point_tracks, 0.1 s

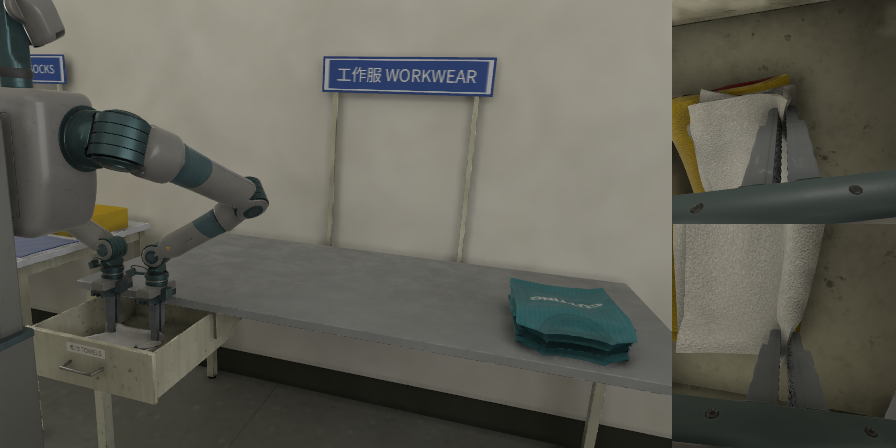R -557 346 1427, -6 98 16, 28 -14 95, 8. L -714 329 1471, -6 98 16, 28 -14 95, 6. Base. Camera 1375, 5 -97 -22
0: (155.9, 297.3, 1.407)
1: (153.0, 336.0, 1.413)
2: (158.9, 332.6, 1.440)
10: (111.6, 289.7, 1.451)
11: (115.4, 324.3, 1.483)
12: (109.3, 327.2, 1.458)
base: (0.000, 0.000, 0.000)

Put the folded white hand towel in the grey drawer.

0: (155.8, 297.2, 1.407)
1: (151.4, 336.8, 1.406)
2: (160.5, 331.5, 1.448)
10: (111.3, 289.8, 1.450)
11: (117.8, 322.9, 1.494)
12: (106.4, 328.5, 1.447)
